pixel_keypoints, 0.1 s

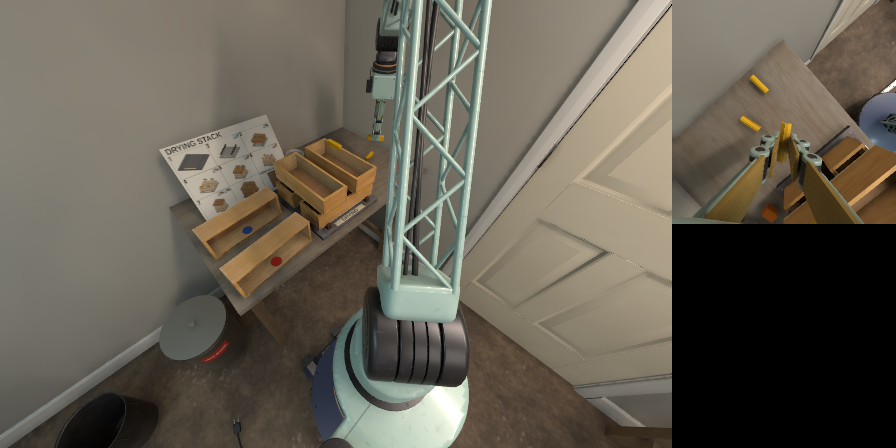R 176 -396 985, 1 64 77, -10 77 -63, 17. Base. Camera 690, 0 -65 -76

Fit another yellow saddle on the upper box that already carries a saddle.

R542317457538360456537365464 B500500500
